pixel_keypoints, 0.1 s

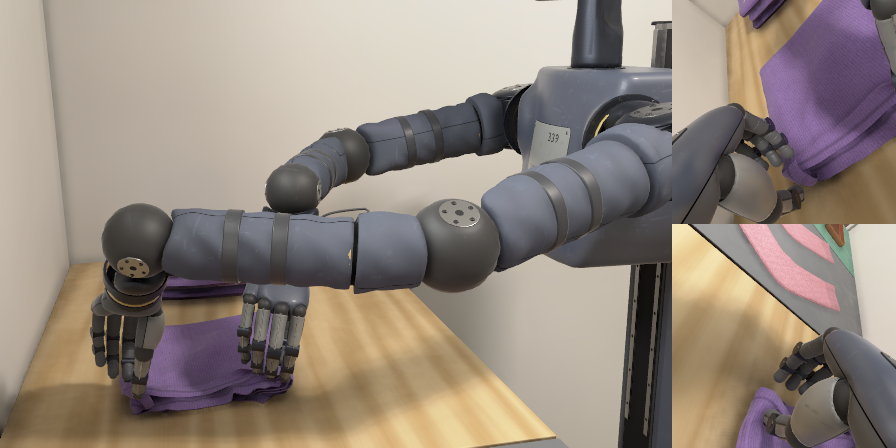R -67 169 944, -16 97 19, 4 20 -98, 28, tips 15 25 124, 21 68 125, 4 68 125, -12 69 121, -28 71 109. L -231 180 907, -12 97 22, 28 25 -93, 28, tips 15 -26 124, 21 -69 125, 4 -68 125, -13 -69 121, -28 -71 109. Base. Camera 1226, -2 -97 -23

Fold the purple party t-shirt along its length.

R459575502445703504444728500t500500500i500501500m500500500r500500500l500500500 L311591505304749505303726501t500500500i500500500m500500500r500500500l500500500 B500500500
